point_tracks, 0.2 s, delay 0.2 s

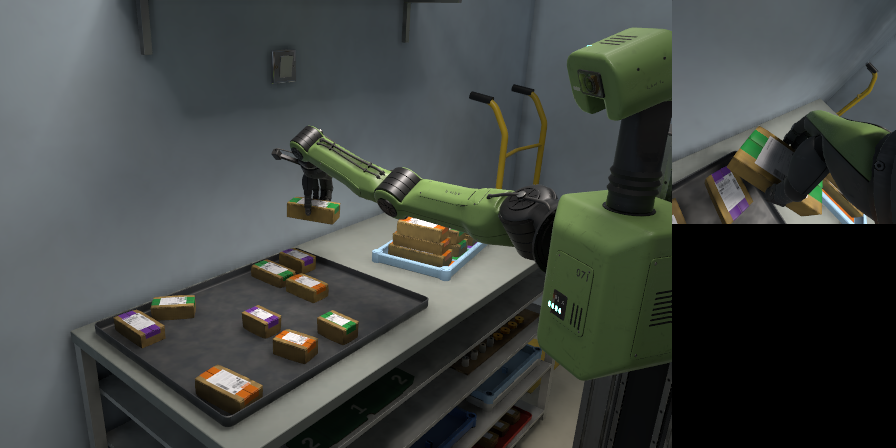R -61 -50 1594, -4 93 37, 29 -34 90, 57, tips 16 7 125, 21 79 125, 4 79 125, -12 79 122. Base. Camera 1438, 2 -94 -34
0: (313.9, 161.4, 1.550)
1: (307.8, 209.0, 1.559)
2: (317.1, 200.1, 1.628)
3: (0.016, 0.007, 0.125)
4: (0.021, 0.079, 0.125)
5: (0.004, 0.079, 0.125)
6: (-0.012, 0.079, 0.122)
base: (0.000, 0.000, 0.000)

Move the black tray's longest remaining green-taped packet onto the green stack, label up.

0: (313.8, 161.1, 1.548)
1: (308.6, 207.8, 1.564)
2: (316.1, 200.6, 1.620)
3: (0.015, 0.023, 0.124)
4: (0.021, 0.070, 0.124)
5: (0.005, 0.073, 0.124)
6: (-0.012, 0.078, 0.122)
base: (-0.059, 0.002, -0.083)
